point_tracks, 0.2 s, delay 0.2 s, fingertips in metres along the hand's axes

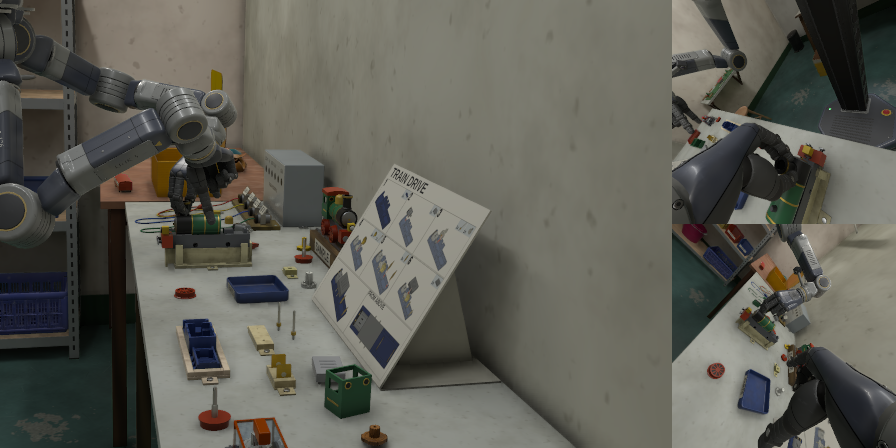R -222 -35 1543, 21 88 42, -4 -42 91, 72, tips 15 -12 123, 15 106 124, 6 43 74, -10 40 67, -21 39 60. L -328 -36 1850, -4 97 22, 39 -19 90, 12, tips 19 -34 124, 24 -61 126, 6 -61 125, -10 -42 60, -21 -41 54. Base. Camera 517, 5 -97 -22
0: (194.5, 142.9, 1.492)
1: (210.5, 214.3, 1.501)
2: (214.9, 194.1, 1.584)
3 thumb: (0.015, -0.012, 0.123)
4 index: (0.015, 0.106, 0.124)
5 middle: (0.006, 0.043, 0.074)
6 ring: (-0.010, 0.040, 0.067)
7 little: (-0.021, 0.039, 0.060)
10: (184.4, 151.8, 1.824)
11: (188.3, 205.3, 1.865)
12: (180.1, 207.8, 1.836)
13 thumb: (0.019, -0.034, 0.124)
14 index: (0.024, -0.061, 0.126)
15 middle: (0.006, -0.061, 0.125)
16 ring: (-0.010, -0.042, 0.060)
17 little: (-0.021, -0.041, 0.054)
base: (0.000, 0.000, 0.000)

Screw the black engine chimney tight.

0: (194.6, 143.1, 1.492)
1: (210.6, 214.6, 1.501)
2: (215.0, 194.3, 1.584)
4 index: (0.016, 0.106, 0.124)
6 ring: (-0.010, 0.040, 0.066)
10: (185.3, 152.0, 1.821)
11: (189.3, 206.6, 1.851)
12: (180.2, 206.9, 1.844)
13 thumb: (0.013, -0.036, 0.123)
14 index: (0.023, -0.057, 0.124)
15 middle: (0.006, -0.059, 0.125)
16 ring: (-0.010, -0.042, 0.059)
